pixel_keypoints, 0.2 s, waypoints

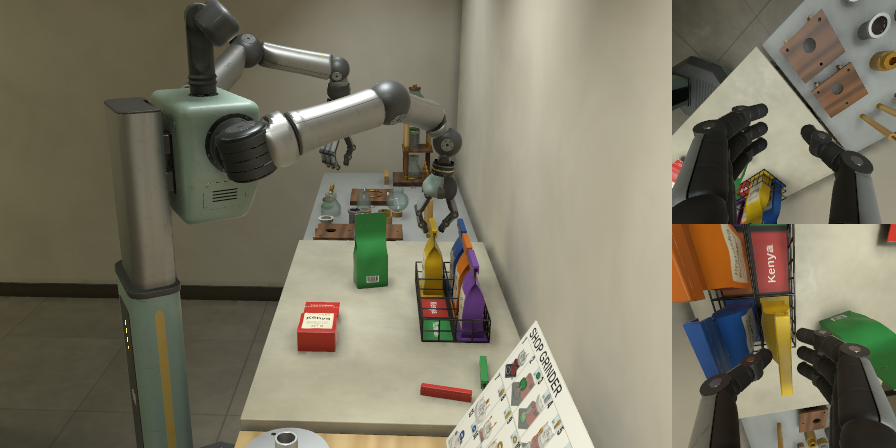R 267 4 1917, -11 94 33, -99 -12 1, 28, tips 0 -23 144, 23 22 146, 0 23 147, -23 22 147. L 11 -200 2277, 1 95 32, 75 -22 63, 38, tips 0 29 145, 23 -27 146, 0 -27 147, -23 -27 147. Base. Camera 821, -1 -95 -32

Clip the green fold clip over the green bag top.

R603435499606499499586496499t500496501i500503500m500501500r500503500 L502352500510405501495409499t500500500i500500500m500500500r500500500 B500500500
